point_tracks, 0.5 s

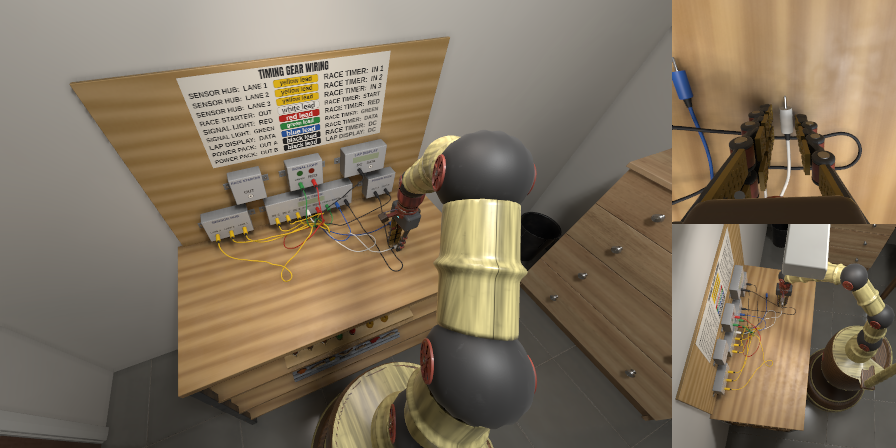R 216 68 953, -1 66 75, 39 69 -60, 24. Base. Head -22 48. Camera 779, 0 -67 -74
0: (402.3, 219.7, 0.863)
1: (392.5, 237.7, 0.967)
2: (399.0, 246.7, 0.940)
base: (0.000, 0.000, 0.000)
head: (-0.378, 0.835)

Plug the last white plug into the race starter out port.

0: (399.3, 221.4, 0.862)
1: (391.6, 242.1, 0.957)
2: (394.7, 246.1, 0.945)
head: (-0.376, 0.835)
